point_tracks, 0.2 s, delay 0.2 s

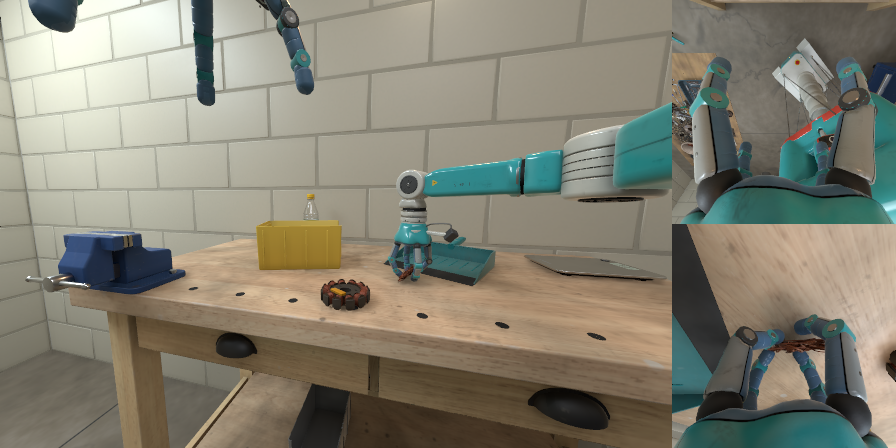R 184 122 549, -1 99 12, -100 -1 5, 19, tips 0 -9 121, 24 0 121, 0 24 121, -25 0 121. L -90 -122 159, 0 99 12, 85 -6 52, 126, tips 0 73 123, 73 0 123, 0 -73 123, -73 0 123. Camera 202, 0 -99 -12
0: (412.4, 224.0, 0.535)
1: (418.2, 272.8, 0.548)
2: (401.9, 272.4, 0.550)
3: (0.000, -0.009, 0.121)
4: (0.024, 0.000, 0.121)
5: (0.000, 0.024, 0.121)
6: (-0.025, 0.000, 0.121)
10: (195.7, -149.1, 0.145)
11: (303.4, 79.2, 0.197)
12: (53.0, 6.1, 0.121)
13: (0.000, 0.073, 0.123)
14: (0.073, 0.000, 0.123)
15: (0.000, -0.073, 0.123)
16: (-0.073, 0.000, 0.123)

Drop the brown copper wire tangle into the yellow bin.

0: (412.5, 223.0, 0.535)
1: (418.6, 271.8, 0.548)
2: (401.8, 271.4, 0.550)
3: (0.000, -0.012, 0.121)
4: (0.023, 0.000, 0.121)
5: (0.000, 0.023, 0.122)
6: (-0.024, 0.000, 0.122)
10: (195.9, -148.6, 0.145)
11: (303.4, 79.5, 0.197)
12: (53.5, 6.6, 0.121)
